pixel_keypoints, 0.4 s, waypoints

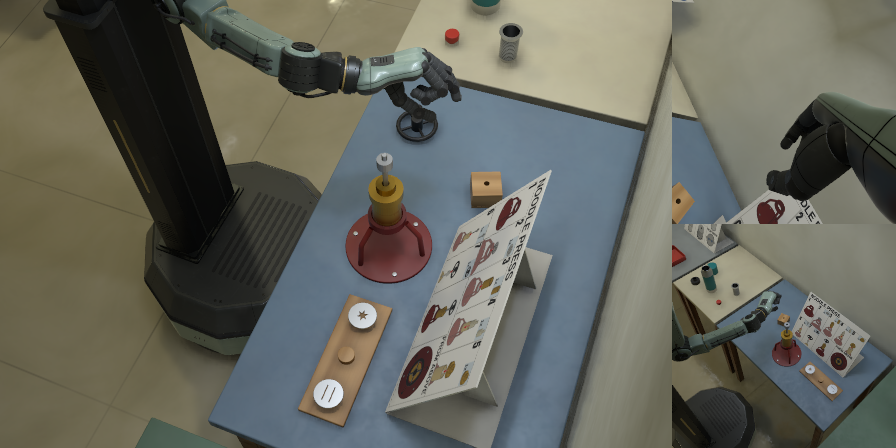R 187 -214 1424, 70 58 42, 72 -56 -42, 22, tips 20 27 148, 20 85 150, 8 52 90, -14 48 80. Base. Camera 1388, -8 -54 -84

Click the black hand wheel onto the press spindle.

R544265557582335554597304563t500500501i500500500m500500500r500500500 B500500500
